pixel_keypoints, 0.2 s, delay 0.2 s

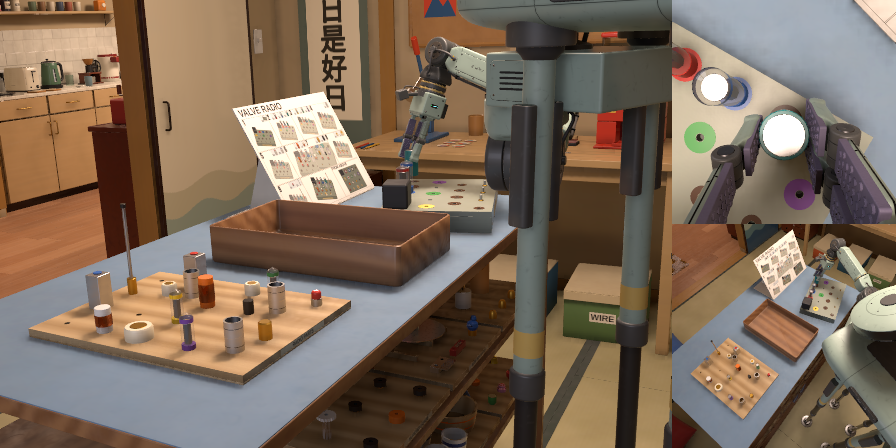R 185 -171 1851, -29 94 15, -27 -23 93, 32. Base. Camera 439, -4 -97 -25

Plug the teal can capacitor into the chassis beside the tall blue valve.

R589330502575402510573400494 B500500500
